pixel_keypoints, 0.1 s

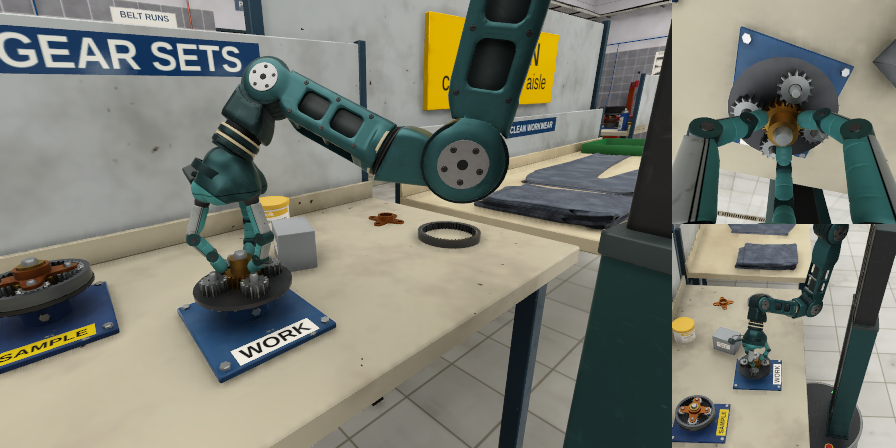R -139 52 510, 5 95 30, 91 -17 37, 36, tips 0 -28 152, 22 13 151, -23 13 151. Base. Camera 295, -5 -95 -31

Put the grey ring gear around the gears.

R393430500383558497426544502t500497501i504503501m496502500 B500500500
